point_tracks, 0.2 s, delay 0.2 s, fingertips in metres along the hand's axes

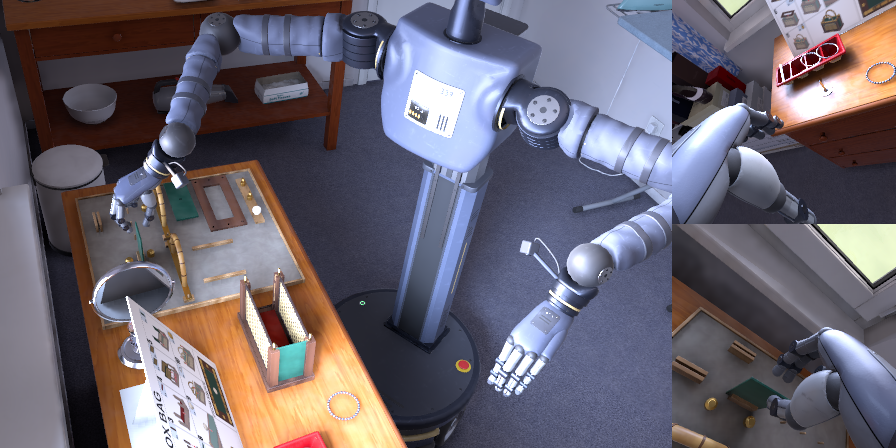R -438 -1 1539, -9 74 67, -92 19 -34, 22, tips 15 28 124, 24 65 125, 7 65 126, -10 40 66, -22 39 59. L 318 247 1240, -9 74 66, 73 -40 55, 96, tips 15 12 123, 21 -106 124, 4 -106 125, -13 -107 122, -28 -104 102. Base. Camera 1202, 9 -74 -67
0: (130.4, 179.9, 1.459)
1: (145.7, 220.6, 1.546)
2: (126.4, 224.2, 1.532)
3 thumb: (0.015, 0.028, 0.124)
4 index: (0.024, 0.065, 0.125)
5 middle: (0.007, 0.065, 0.126)
6 ring: (-0.010, 0.040, 0.066)
7 little: (-0.022, 0.039, 0.059)
10: (533.2, 318.1, 1.160)
11: (533.0, 345.9, 1.272)
12: (494.6, 379.6, 1.207)
13 thumb: (0.015, 0.012, 0.123)
14 index: (0.021, -0.106, 0.124)
15 middle: (0.004, -0.106, 0.125)
16 ring: (-0.013, -0.107, 0.122)
17 little: (-0.028, -0.104, 0.102)
base: (0.000, 0.000, 0.000)

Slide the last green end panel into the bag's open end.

0: (130.7, 182.4, 1.463)
1: (145.9, 222.9, 1.550)
2: (126.5, 226.5, 1.536)
3 thumb: (0.015, 0.029, 0.124)
6 ring: (-0.010, 0.041, 0.066)
